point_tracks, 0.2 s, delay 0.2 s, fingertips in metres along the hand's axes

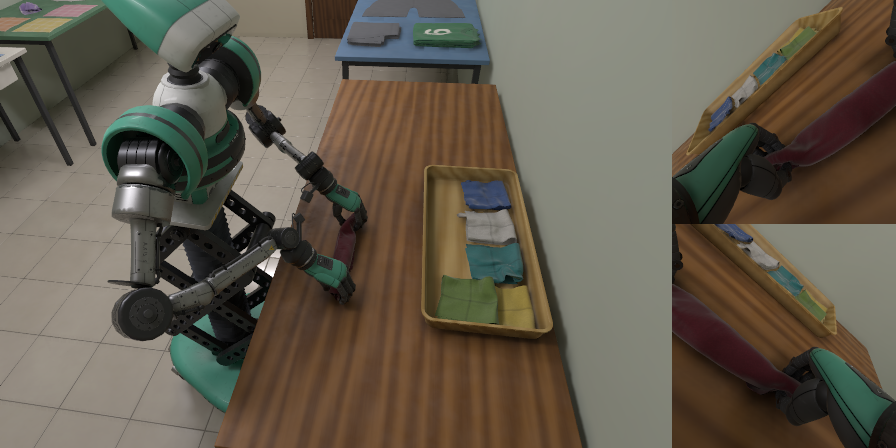R -4 170 1149, 6 75 66, 99 2 -11, 7, tips 16 42 119, 20 63 123, 4 67 124, -12 68 121, -27 70 109. L 37 9 1329, 6 75 66, -97 -11 21, 3, tips 17 -46 118, 20 -62 123, 4 -66 124, -12 -67 122, -28 -69 109. Base. Camera 1680, -3 -75 -66
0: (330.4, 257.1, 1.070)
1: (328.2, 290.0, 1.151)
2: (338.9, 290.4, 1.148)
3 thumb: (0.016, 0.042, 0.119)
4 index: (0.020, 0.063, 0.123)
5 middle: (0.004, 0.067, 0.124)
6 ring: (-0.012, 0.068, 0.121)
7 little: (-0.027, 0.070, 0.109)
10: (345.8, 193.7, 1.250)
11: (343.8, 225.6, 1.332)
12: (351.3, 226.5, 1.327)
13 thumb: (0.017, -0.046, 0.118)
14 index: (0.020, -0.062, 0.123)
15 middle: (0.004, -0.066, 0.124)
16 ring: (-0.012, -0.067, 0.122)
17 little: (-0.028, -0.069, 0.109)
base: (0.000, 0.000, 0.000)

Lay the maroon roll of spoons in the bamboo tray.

0: (329.9, 257.3, 1.070)
1: (329.7, 290.1, 1.150)
2: (337.5, 290.3, 1.148)
3 thumb: (0.018, 0.053, 0.117)
4 index: (0.021, 0.054, 0.122)
5 middle: (0.004, 0.059, 0.123)
6 ring: (-0.012, 0.062, 0.122)
7 little: (-0.028, 0.063, 0.109)
10: (345.6, 193.5, 1.251)
11: (344.4, 225.6, 1.332)
12: (351.1, 226.3, 1.328)
13 thumb: (0.017, -0.053, 0.116)
14 index: (0.020, -0.054, 0.121)
15 middle: (0.004, -0.060, 0.123)
16 ring: (-0.012, -0.062, 0.122)
17 little: (-0.028, -0.064, 0.109)
